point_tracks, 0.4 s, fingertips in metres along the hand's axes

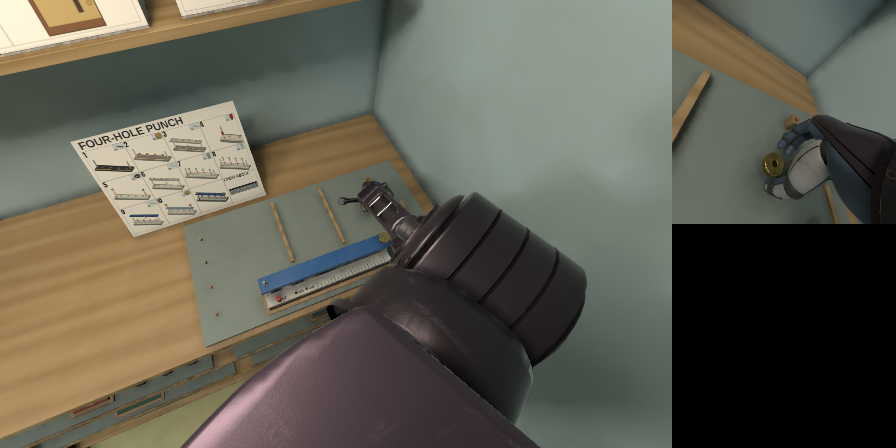R 94 -66 943, 0 49 87, 14 -86 49, 38, tips 12 13 105, 20 65 106, 5 64 106, -8 34 55, -18 33 50. Base. Head -48 60. Camera 826, 0 -50 -87
0: (368.5, 178.2, 0.838)
1: (364.0, 209.7, 0.928)
2: (365.7, 194.4, 0.957)
3 thumb: (0.012, 0.013, 0.105)
4 index: (0.020, 0.065, 0.106)
5 middle: (0.005, 0.064, 0.106)
6 ring: (-0.008, 0.034, 0.055)
7 little: (-0.018, 0.033, 0.050)
base: (0.000, 0.000, 0.000)
head: (-0.843, 1.051)

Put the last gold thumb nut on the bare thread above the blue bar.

0: (368.1, 180.6, 0.849)
1: (363.9, 209.7, 0.943)
2: (365.2, 198.0, 0.965)
3 thumb: (0.012, 0.019, 0.105)
4 index: (0.020, 0.056, 0.106)
5 middle: (0.005, 0.054, 0.106)
head: (-0.841, 1.050)
